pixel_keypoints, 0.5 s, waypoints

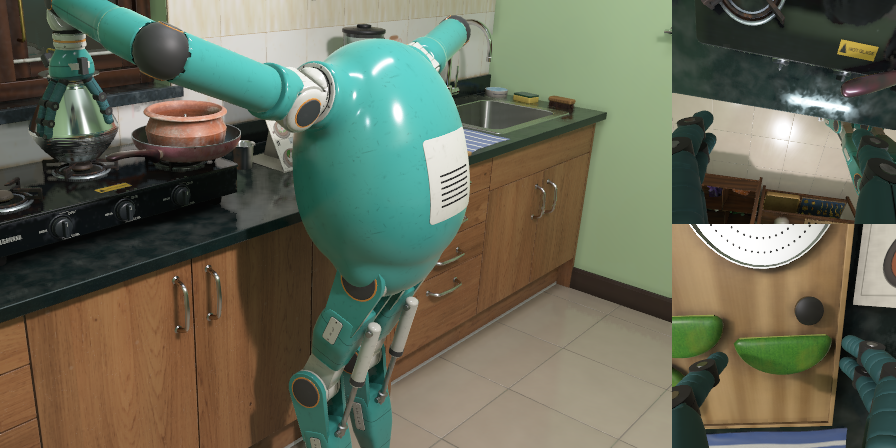R 221 -284 2476, -3 94 35, -74 -26 63, 108, tips 0 -63 146, 12 62 147, -12 62 147. L -511 -199 1491, -3 93 36, 59 -28 76, 126, tips 0 75 145, 12 -74 147, -12 -74 147. Base. Camera 661, 3 -93 -36

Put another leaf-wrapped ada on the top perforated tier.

R572324500584383501556374499t500501500i500500500m500499500 L237257500 B500500500
